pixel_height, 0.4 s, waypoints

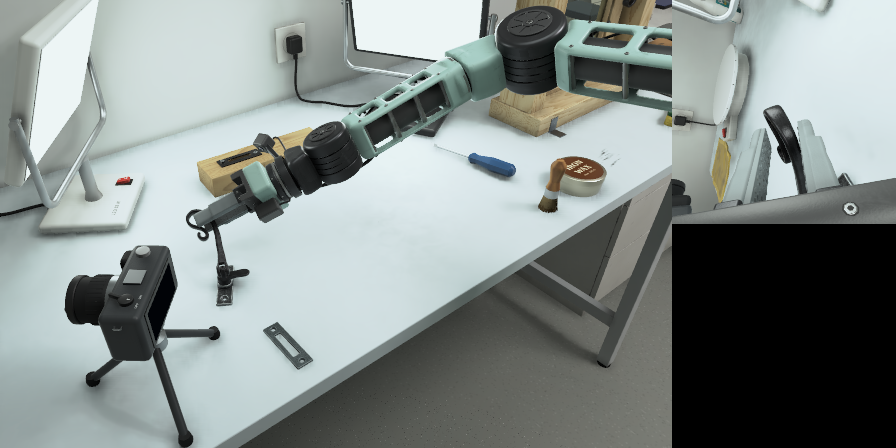R -205 519 699, -89 40 -24, 17 76 62, 24. Camera 598, 0 60 80, 100 1 0

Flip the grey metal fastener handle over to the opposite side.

R208227055468514491499
